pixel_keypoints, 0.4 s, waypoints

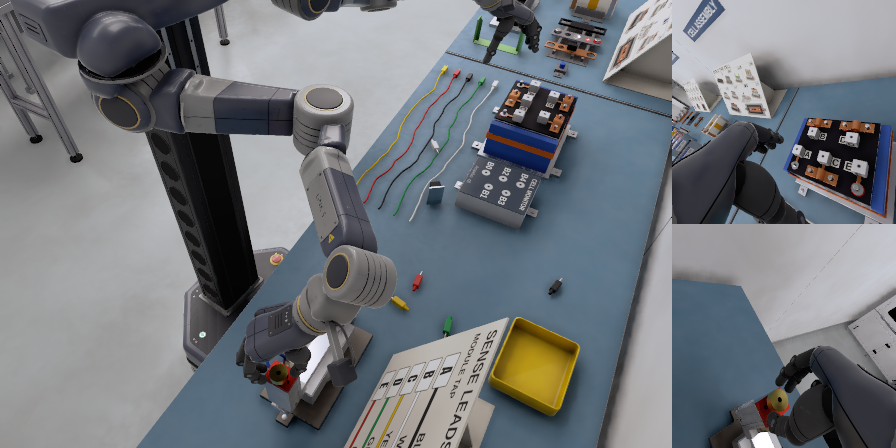R -84 214 771, 0 65 76, -100 5 -5, 32, tips 15 23 124, 23 70 125, 6 70 125, -10 41 66, -21 40 59. L 396 -389 1201, 8 67 74, -95 27 -15, 96, tips 15 12 123, 21 -106 124, 4 -106 125, -13 -107 122, -28 -104 102. Base. Camera 902, -1 -64 -76

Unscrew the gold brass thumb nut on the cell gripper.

R434658501460716501425721501t500500500m500501500r500500499l500500499 L682165500650252500695234500
